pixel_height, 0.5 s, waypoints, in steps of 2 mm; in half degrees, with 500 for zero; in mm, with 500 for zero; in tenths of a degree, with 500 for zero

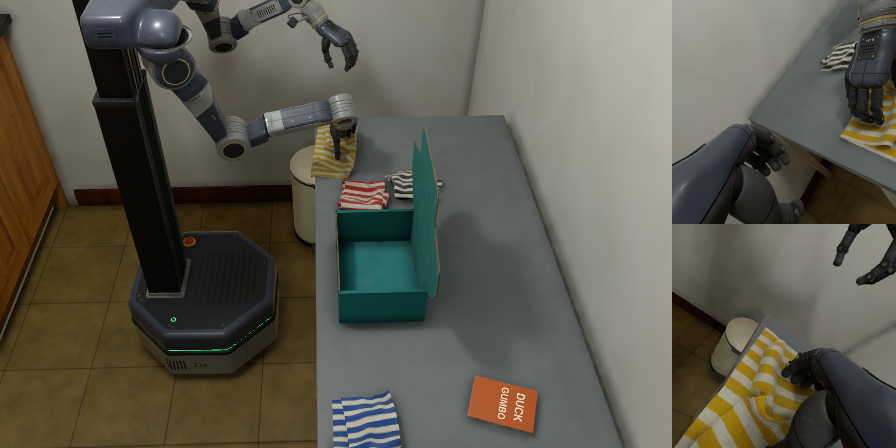R 1 1228 1630, 0 100 3, 5 -3 100, 85, tips 15 -6 123, 21 94 125, 4 94 125, -13 94 122, -28 95 107. L 4 1101 1863, 12 99 -7, -87 14 48, 42, tips 15 -18 124, 21 -76 125, 4 -76 125, -13 -76 122, -28 -78 110. Base. Camera 2044, 0 69 72, 100 0 0

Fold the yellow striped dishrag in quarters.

R337145408500500500509t500498501i499507500m500508500r500508500l500506497 L338065471500500500501t500500500i500500500m500500500r500500500l500500500 B500500500
